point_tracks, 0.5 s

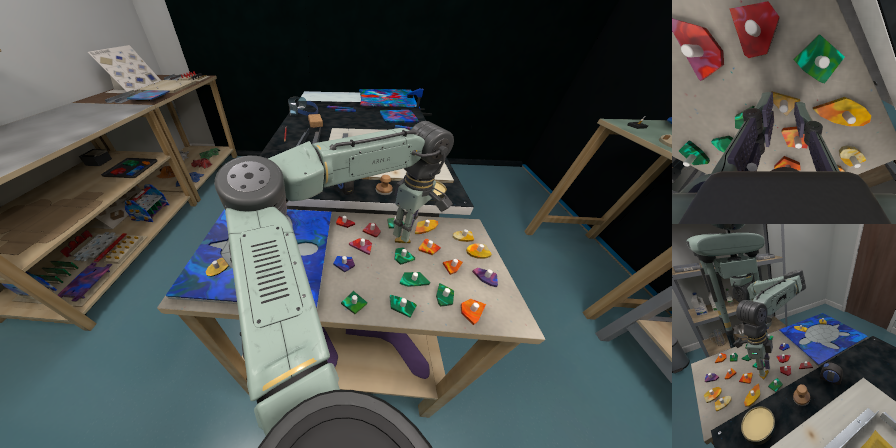R 190 15 661, 0 74 67, 71 -47 53, 27. Base. Camera 495, 0 -74 -67
0: (414.5, 192.2, 0.581)
1: (399.8, 232.9, 0.648)
2: (409.4, 224.6, 0.673)
base: (0.000, 0.000, 0.000)

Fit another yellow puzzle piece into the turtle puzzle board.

0: (413.3, 196.7, 0.590)
1: (401.0, 234.5, 0.663)
2: (406.5, 229.7, 0.677)
